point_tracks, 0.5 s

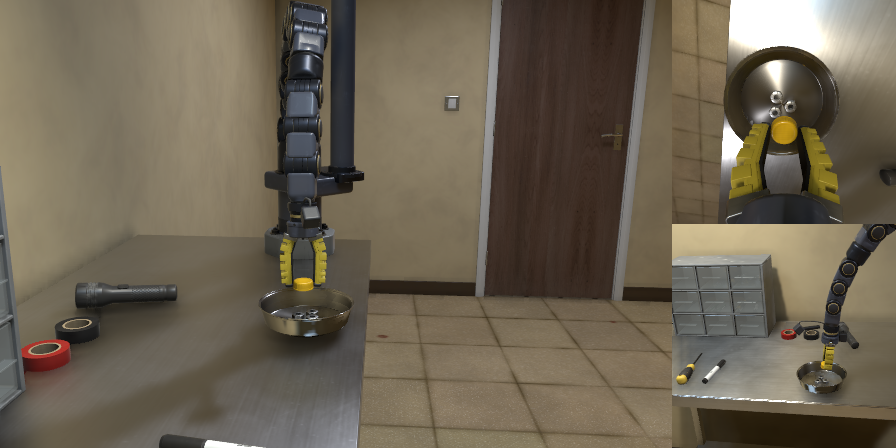R -52 81 960, 0 99 11, -100 1 -7, 29. Camera 365, 1 -98 -21
0: (301.6, 198.4, 0.947)
1: (317.7, 273.9, 0.962)
2: (286.8, 274.4, 0.958)

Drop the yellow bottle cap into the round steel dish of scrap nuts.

0: (303.0, 196.5, 0.971)
1: (317.4, 270.2, 0.986)
2: (290.1, 270.7, 0.983)
